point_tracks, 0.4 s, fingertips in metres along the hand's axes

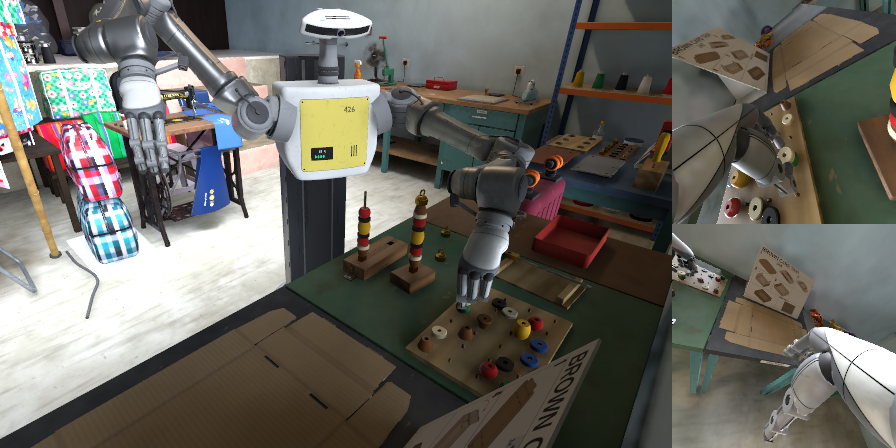R -342 -130 762, -1 89 45, 34 42 -84, 104, tips 9 -10 133, 25 112 135, 7 113 135, -11 113 131. L 252 149 764, -1 90 44, 48 -38 79, 13, tips 16 -31 122, 18 -71 123, 7 -47 76, -11 -43 68. Base. Camera 1305, 1 -90 -44
0: (146.8, 91.4, 0.709)
1: (160.3, 147.5, 0.814)
2: (158.2, 165.5, 0.710)
3 thumb: (0.009, -0.010, 0.133)
4 index: (0.025, 0.112, 0.135)
5 middle: (0.007, 0.113, 0.135)
6 ring: (-0.011, 0.113, 0.131)
10: (474.9, 245.9, 0.712)
11: (466.2, 295.2, 0.777)
12: (462.6, 304.1, 0.752)
13 thumb: (0.016, -0.031, 0.122)
14 index: (0.018, -0.071, 0.123)
15 middle: (0.007, -0.047, 0.076)
16 ring: (-0.011, -0.043, 0.068)
base: (0.000, 0.000, 0.000)

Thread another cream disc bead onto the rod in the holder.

0: (147.1, 91.4, 0.709)
1: (160.5, 147.5, 0.814)
2: (158.4, 165.4, 0.711)
10: (474.1, 249.3, 0.715)
11: (465.5, 298.5, 0.780)
12: (462.2, 306.8, 0.756)
13 thumb: (0.016, -0.032, 0.122)
14 index: (0.018, -0.070, 0.123)
15 middle: (0.007, -0.047, 0.077)
